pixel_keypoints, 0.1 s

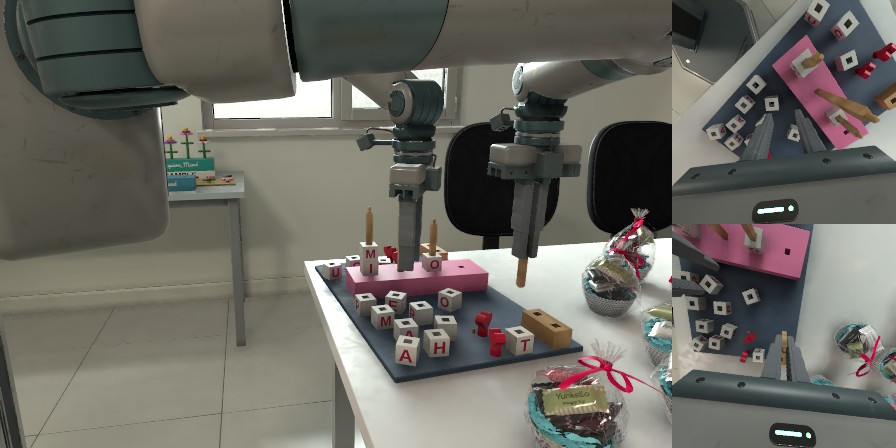R 301 40 772, -1 97 26, 97 -6 23, 9. L 126 59 829, 0 97 26, 34 -25 91, 41. Base. Camera 1151, 0 -97 -26

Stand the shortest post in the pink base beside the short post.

R667415579655519578665518575 L561478491564572490554589491 B500500500
